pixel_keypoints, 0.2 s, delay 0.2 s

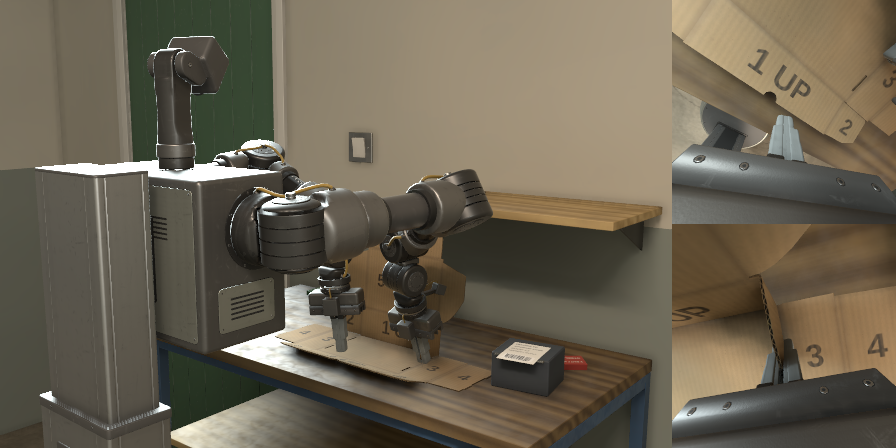R 195 295 1745, 24 88 42, 76 10 -64, 3. L 12 259 1673, 11 98 14, 94 -5 -34, 0. Base. Camera 598, -1 -99 -17

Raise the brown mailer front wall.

R575641503581706503591710500 L477629496493703509483699515 B500500500
